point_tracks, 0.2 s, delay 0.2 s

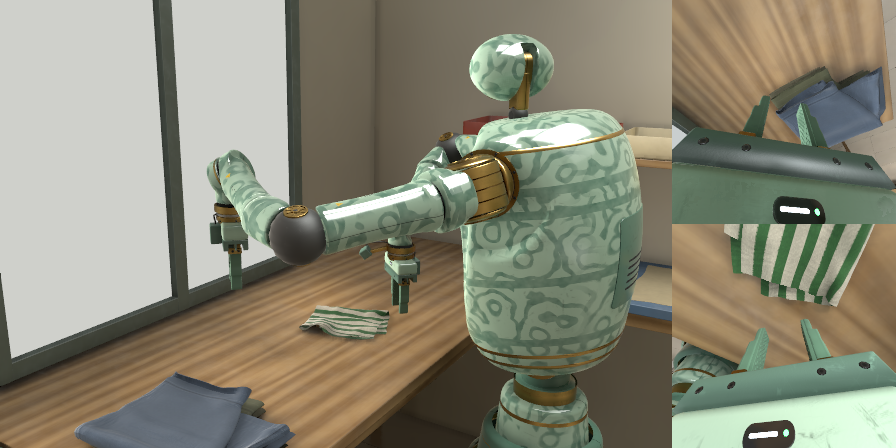R 155 196 1740, 0 97 25, -23 -24 94, 46. L -196 108 1396, 1 97 25, 20 24 -95, 39. Base. Camera 685, -1 -97 -25
0: (399.7, 256.2, 1.710)
1: (403.0, 308.2, 1.709)
2: (394.6, 298.6, 1.771)
10: (232.2, 218.5, 1.367)
11: (235.7, 282.9, 1.368)
12: (233.7, 273.5, 1.424)
base: (0.000, 0.000, 0.000)

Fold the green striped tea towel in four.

0: (391.5, 262.6, 1.715)
1: (391.5, 314.3, 1.715)
2: (389.9, 304.7, 1.776)
10: (232.0, 218.6, 1.367)
11: (235.6, 283.1, 1.368)
12: (233.6, 273.6, 1.424)
